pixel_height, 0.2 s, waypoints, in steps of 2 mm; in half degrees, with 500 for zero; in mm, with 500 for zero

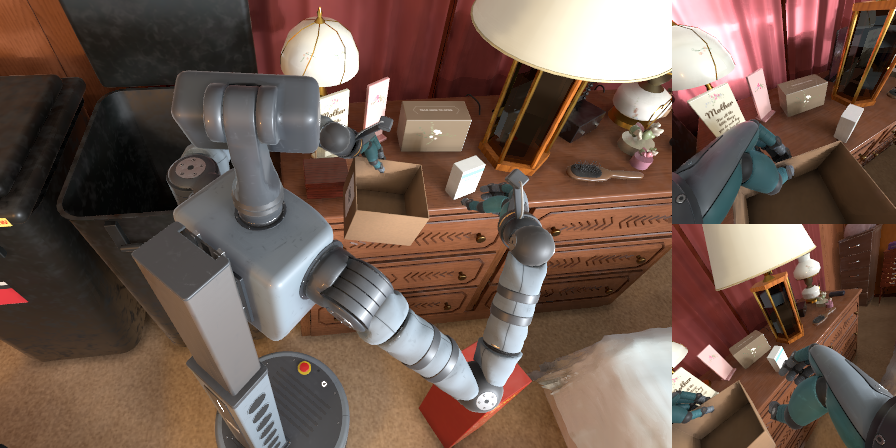R 301 614 578, -49 56 67, 82 4 56, 40, tips 15 19 124, 21 74 125, 4 74 125, -12 75 122, -28 77 109. L 129 707 766, 50 86 -4, -6 -1 -100, 0, tips 15 -37 123, 21 -49 124, 6 -50 125, -12 -50 119, -27 -48 109. Camera 1696, 2 77 63, 100 -3 0

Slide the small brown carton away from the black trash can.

R491201537494518500501t500500500i500500500m500500500r500500500l500500500 L400178486500501492500t500467482i497521488m499507496r501500500l500501500
